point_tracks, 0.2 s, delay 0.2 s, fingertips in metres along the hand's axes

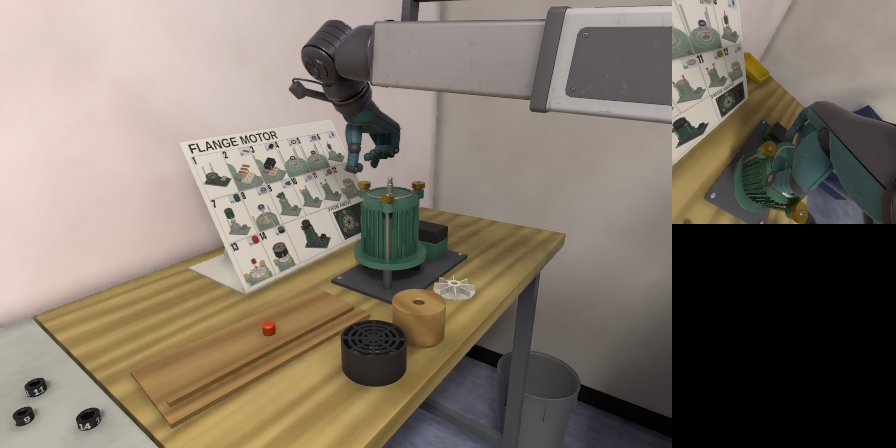R 58 -95 788, 4 95 32, 63 -27 73, 14, tips 17 24 104, 17 71 105, 6 36 86, -9 32 78, -18 33 70. Base. Camera 1194, -4 -94 -33
0: (365.9, 102.8, 0.749)
1: (361.2, 172.7, 0.775)
2: (372.1, 169.3, 0.800)
3 thumb: (0.017, 0.024, 0.104)
4 index: (0.017, 0.071, 0.105)
5 middle: (0.006, 0.036, 0.086)
6 ring: (-0.009, 0.032, 0.078)
7 little: (-0.018, 0.033, 0.070)
base: (0.000, 0.000, 0.000)

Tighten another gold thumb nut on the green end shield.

0: (364.2, 102.5, 0.758)
1: (364.1, 171.9, 0.780)
2: (365.5, 168.1, 0.812)
3 thumb: (0.017, 0.024, 0.105)
6 ring: (-0.009, 0.031, 0.078)
7 little: (-0.018, 0.033, 0.071)
